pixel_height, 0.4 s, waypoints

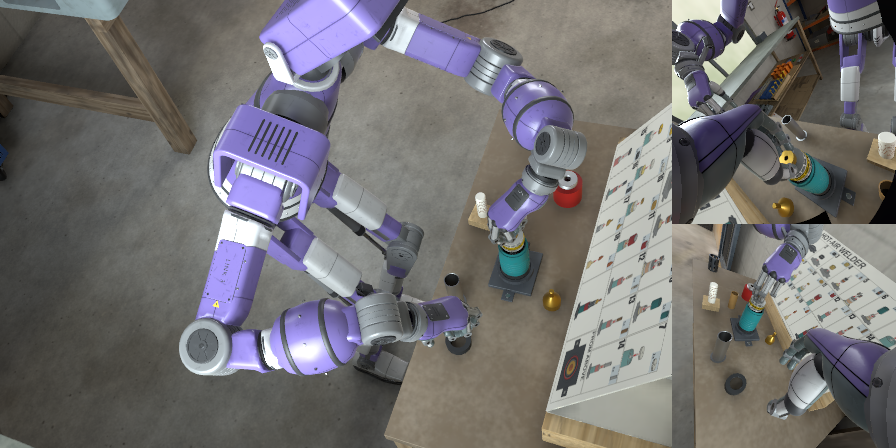R -116 1344 607, 1 100 0, 92 0 40, 58, tips 15 10 124, 24 84 126, 6 83 125, -10 40 66. L 15 1364 811, -1 100 -2, 87 2 48, 17, tips 16 -27 124, 25 -58 125, 5 -58 124, -10 -44 56. Base. Camera 1527, -20 82 53, 97 23 0

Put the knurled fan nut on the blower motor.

R447331183500500500500t500500500i500500500m500500500r500500499 L509230159501570501486t500480494i498510496m500508497r500500500 B500500500
